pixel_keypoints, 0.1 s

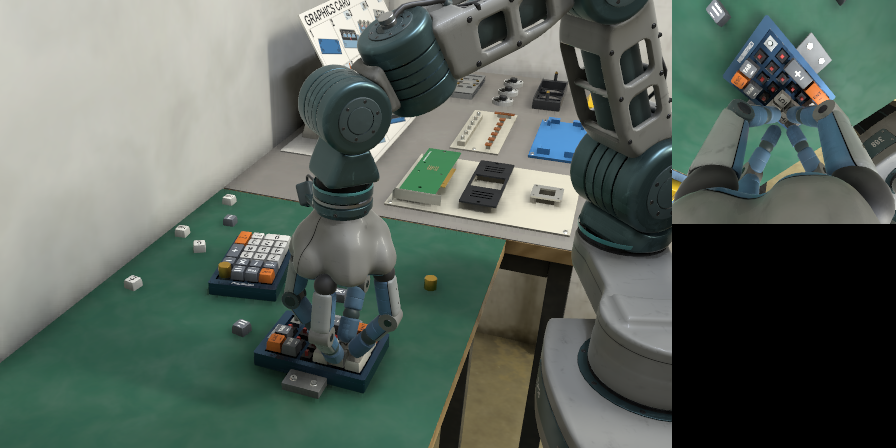R 5 125 797, -1 89 46, 93 17 -32, 18, tips 0 -19 157, 18 0 157, 0 19 156, -19 0 157. Base. Camera 530, 1 -89 -46

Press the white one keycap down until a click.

R506518495491660495534671488t500493500i508500500m500506500r494500500 B500500500
